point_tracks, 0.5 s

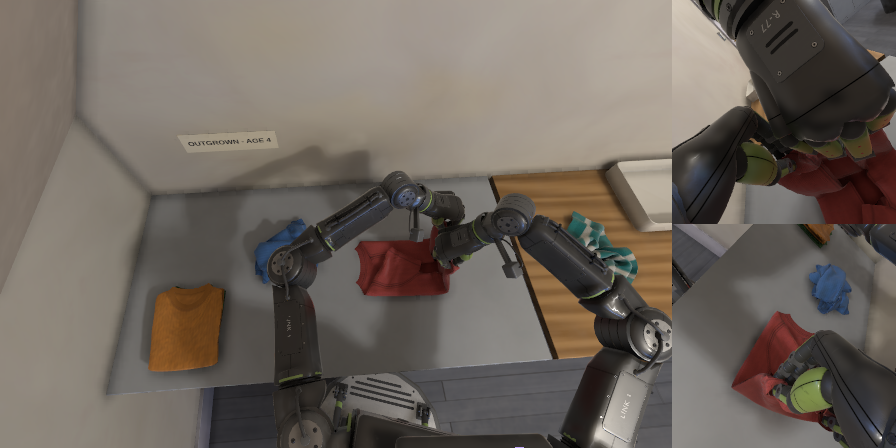R 285 97 794, 25 46 85, -97 11 22, 0, tips 14 38 124, 20 53 126, 3 53 126, -13 47 121, -27 49 109. L 287 8 838, 24 44 87, -97 16 19, 1, tips 15 -39 125, 22 -55 127, 4 -56 127, -13 -47 122, -28 -49 109. Base. Camera 920, 0 -46 -89
0: (453.3, 242.3, 0.692)
1: (454.5, 261.8, 0.792)
2: (446.0, 262.5, 0.796)
3: (0.014, 0.038, 0.124)
4: (0.020, 0.053, 0.126)
5: (0.003, 0.053, 0.126)
6: (-0.013, 0.047, 0.121)
7: (-0.027, 0.049, 0.109)
10: (448.0, 203.6, 0.734)
11: (440.9, 226.8, 0.840)
12: (449.3, 225.5, 0.836)
13: (0.015, -0.039, 0.125)
14: (0.022, -0.055, 0.127)
15: (0.004, -0.056, 0.127)
16: (-0.013, -0.047, 0.122)
17: (-0.028, -0.049, 0.109)
base: (0.000, 0.000, 0.000)

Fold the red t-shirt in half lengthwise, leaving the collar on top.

0: (453.6, 242.9, 0.692)
1: (454.7, 262.3, 0.792)
2: (446.3, 263.0, 0.797)
3: (0.019, 0.072, 0.107)
4: (0.020, 0.033, 0.117)
5: (0.005, 0.043, 0.120)
6: (-0.012, 0.047, 0.121)
10: (448.5, 203.9, 0.734)
11: (441.6, 227.0, 0.839)
12: (449.5, 225.8, 0.836)
13: (0.020, -0.075, 0.106)
14: (0.019, -0.032, 0.117)
15: (0.005, -0.043, 0.120)
